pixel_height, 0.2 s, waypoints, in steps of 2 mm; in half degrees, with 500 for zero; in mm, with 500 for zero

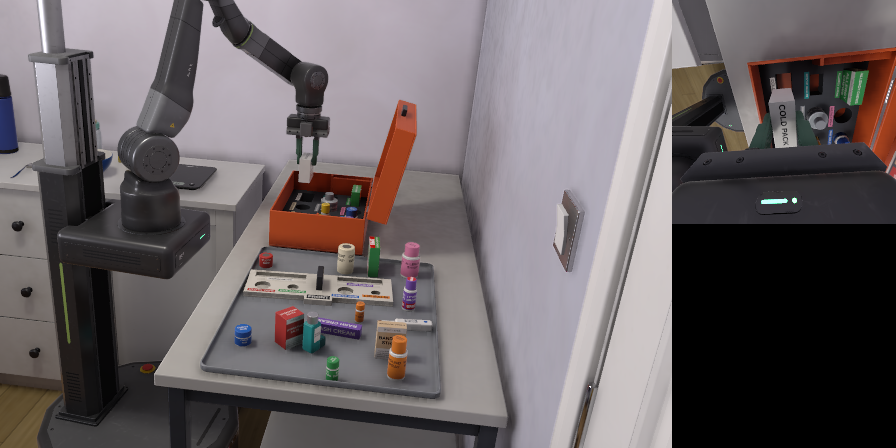R -47 526 1732, 1 100 0, 99 -1 -12, 31. Camera 1511, 2 38 92, 100 -6 0

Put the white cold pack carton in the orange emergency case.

R307172472501500500498
